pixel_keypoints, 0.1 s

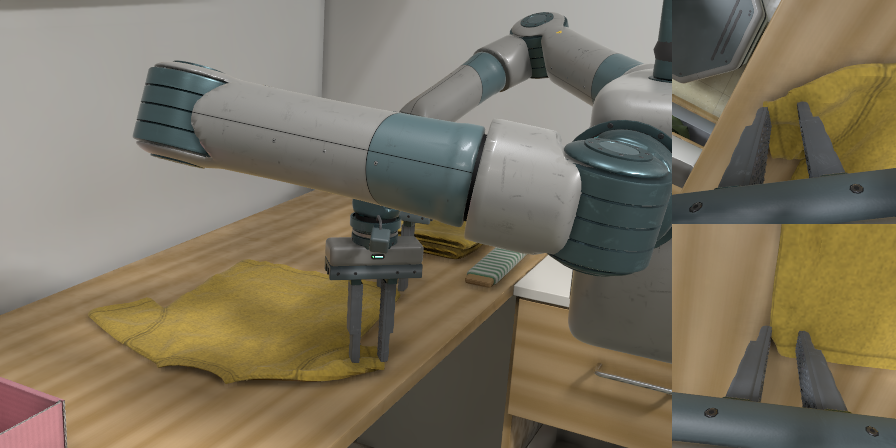R 98 99 1559, -4 96 29, -92 -15 37, 27. L 47 182 1280, -4 96 29, -98 1 -17, 30. Base. Camera 1372, 4 -96 -29

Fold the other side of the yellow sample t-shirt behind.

R558492502566593502543587501 L535579503514696503547694503
